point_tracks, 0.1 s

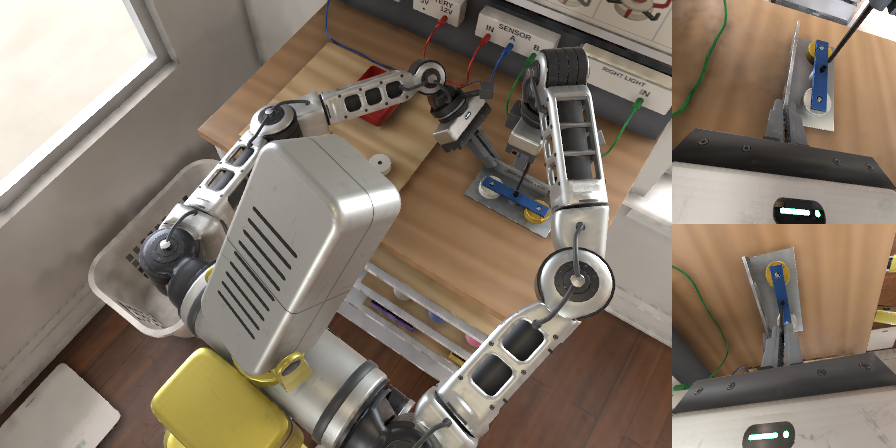R 318 -109 907, 6 47 88, -56 75 -36, 4. L 302 -126 1036, 66 68 32, -59 73 -34, 5. Base. Camera 901, -7 -47 -88
0: (540.8, 113.0, 0.802)
1: (524.5, 153.9, 0.912)
2: (518.3, 163.9, 0.903)
10: (453.8, 111.9, 0.998)
11: (486.9, 162.5, 1.032)
12: (493.2, 153.8, 1.041)
base: (0.000, 0.000, 0.000)

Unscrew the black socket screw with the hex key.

0: (542.7, 109.9, 0.802)
1: (528.5, 153.3, 0.909)
2: (518.9, 158.4, 0.906)
10: (453.7, 112.0, 0.999)
11: (487.5, 161.6, 1.033)
12: (492.5, 154.5, 1.040)
